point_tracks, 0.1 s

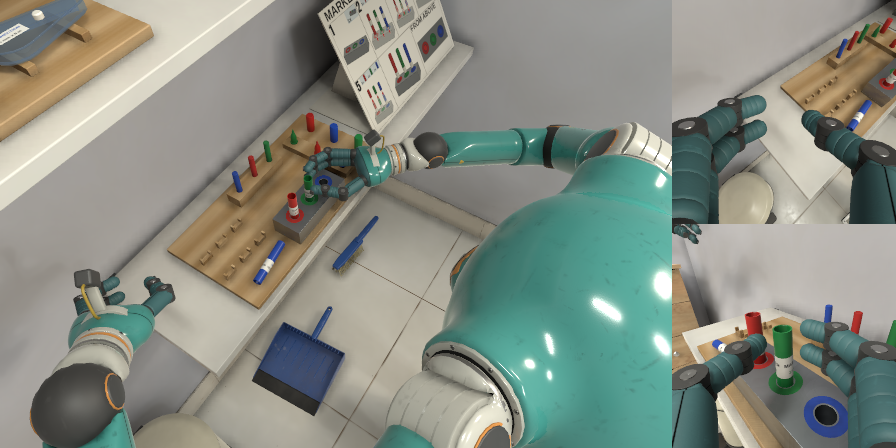R -41 -84 899, -96 26 -13, -29 -78 55, 27, tips 0 -23 146, 12 21 146, -12 21 147. L -276 87 638, -20 -32 93, 97 -20 14, 29, tips 0 24 145, 12 -23 146, -12 -22 146. Base. Camera 790, -2 -57 -82
0: (373.3, 163.6, 0.914)
1: (317.0, 188.0, 0.886)
2: (310.6, 169.8, 0.912)
3: (0.000, -0.023, 0.146)
4: (0.012, 0.021, 0.146)
5: (-0.012, 0.021, 0.147)
10: (109.4, 335.0, 0.526)
11: (149.5, 283.4, 0.641)
12: (112.4, 291.3, 0.634)
13: (0.000, 0.024, 0.145)
14: (0.012, -0.023, 0.146)
15: (-0.012, -0.022, 0.146)
base: (0.000, 0.000, 0.000)

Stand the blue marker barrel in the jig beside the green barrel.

0: (376.5, 153.8, 0.890)
1: (319.0, 180.2, 0.865)
2: (312.1, 160.9, 0.891)
3: (0.000, -0.024, 0.145)
4: (0.012, 0.023, 0.146)
5: (-0.012, 0.022, 0.147)
10: (109.4, 335.1, 0.526)
11: (149.6, 283.4, 0.641)
12: (112.3, 291.4, 0.634)
